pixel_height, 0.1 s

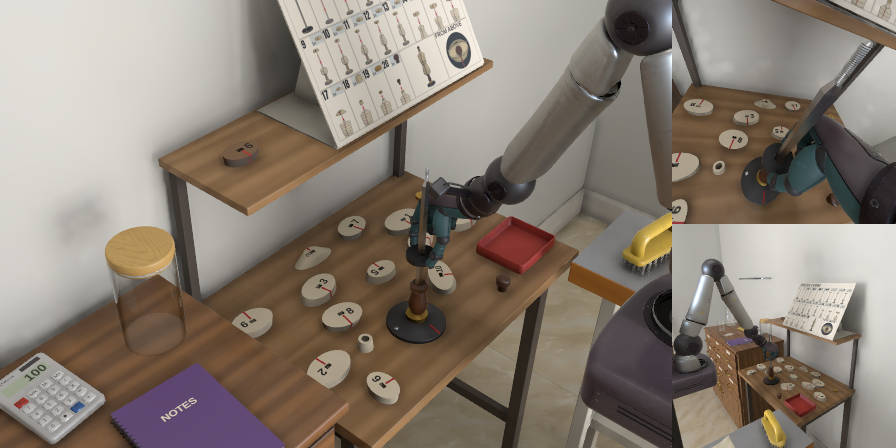R 145 902 1136, -28 95 -12, -39 0 92, 33, tips 15 12 124, 14 74 125, 7 45 62, -10 42 56, -22 42 51. Base. Camera 1070, 0 60 80, 100 0 0

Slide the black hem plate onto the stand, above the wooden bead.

R419266127500500500485t499509499i502490498m500500500r500501500l500500500 B500500500
